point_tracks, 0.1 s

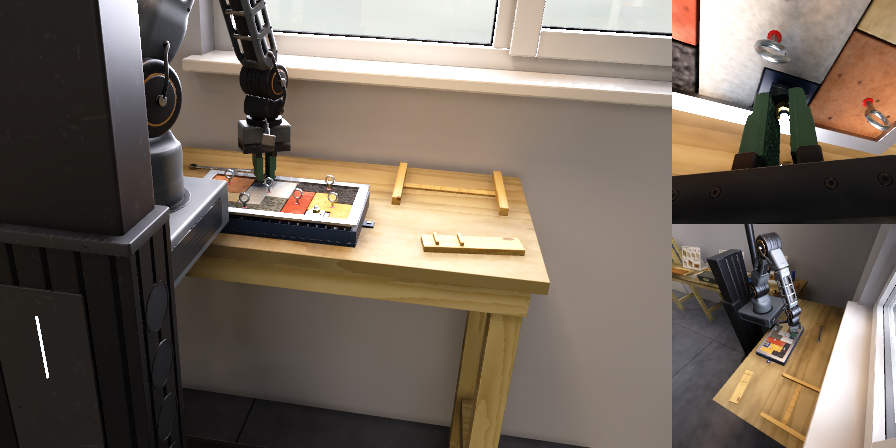R -146 -105 1273, -4 91 41, -93 11 -34, 12. Base. Camera 497, 4 -91 -41
0: (263.1, 113.4, 1.223)
1: (270.9, 170.7, 1.278)
2: (255.5, 172.0, 1.267)
base: (0.000, 0.000, 0.000)

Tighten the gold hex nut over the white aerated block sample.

0: (263.0, 113.4, 1.223)
1: (268.1, 171.6, 1.272)
2: (258.3, 171.1, 1.273)
